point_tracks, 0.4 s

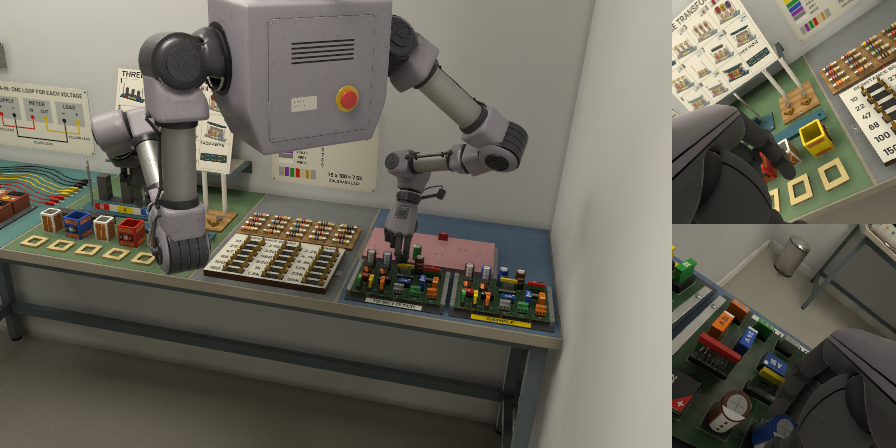R 183 82 1720, -1 87 49, -33 46 -82, 16, tips 11 27 125, 21 55 121, 5 59 122, -12 43 56, -28 40 51. L -454 -62 1535, -3 91 42, -7 42 -91, 22, tips 15 -21 124, 23 -72 125, 5 -44 74, -11 -40 66, -27 -38 59. Base. Camera 844, 3 -91 -42
0: (406.9, 214.0, 1.661)
1: (405.7, 250.6, 1.734)
2: (402.4, 257.3, 1.705)
3: (0.011, 0.027, 0.125)
4: (0.021, 0.055, 0.121)
5: (0.005, 0.059, 0.122)
6: (-0.012, 0.043, 0.056)
7: (-0.028, 0.040, 0.051)
10: (138.0, 148.4, 1.485)
11: (139.7, 200.3, 1.516)
12: (145.7, 193.6, 1.554)
13: (0.015, -0.021, 0.124)
14: (0.023, -0.072, 0.125)
15: (0.005, -0.044, 0.074)
16: (-0.011, -0.040, 0.066)
17: (-0.027, -0.038, 0.059)
base: (0.000, 0.000, 0.000)

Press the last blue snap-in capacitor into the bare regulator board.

0: (406.9, 215.9, 1.663)
1: (405.0, 253.7, 1.730)
2: (403.0, 257.6, 1.713)
3: (0.017, 0.058, 0.113)
4: (0.020, 0.043, 0.116)
5: (0.005, 0.044, 0.114)
7: (-0.027, 0.039, 0.051)
13: (0.015, -0.020, 0.124)
14: (0.022, -0.071, 0.125)
15: (0.005, -0.044, 0.073)
